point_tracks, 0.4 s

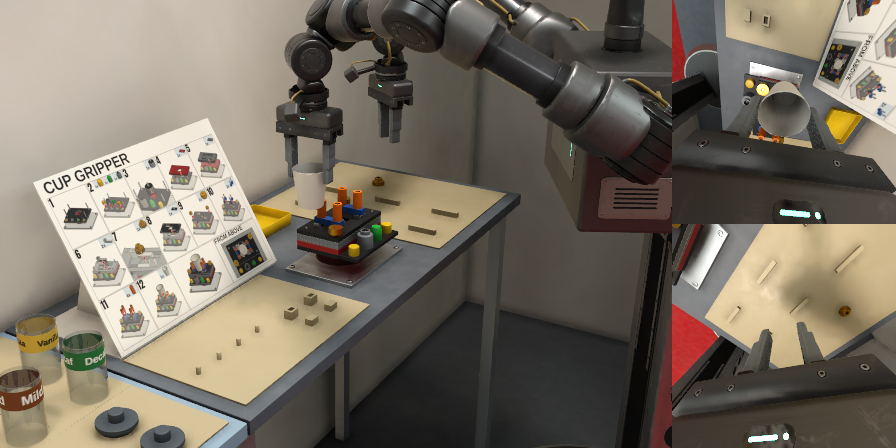R 112 -190 1925, 0 93 38, -44 -34 83, 36. L -46 -90 1620, 1 92 38, -85 -19 48, 63. Base. Camera 728, 0 -92 -38
0: (389.5, 77.3, 1.880)
1: (394.7, 136.7, 1.902)
2: (381.9, 129.9, 1.948)
10: (308.1, 106.4, 1.574)
11: (290.0, 168.3, 1.640)
12: (329.2, 176.0, 1.600)
base: (0.000, 0.000, 0.000)

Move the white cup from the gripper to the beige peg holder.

0: (389.5, 77.3, 1.880)
1: (394.7, 136.8, 1.902)
2: (381.9, 130.0, 1.948)
10: (275.6, 150.2, 1.534)
11: (258.6, 212.0, 1.599)
12: (297.0, 220.9, 1.560)
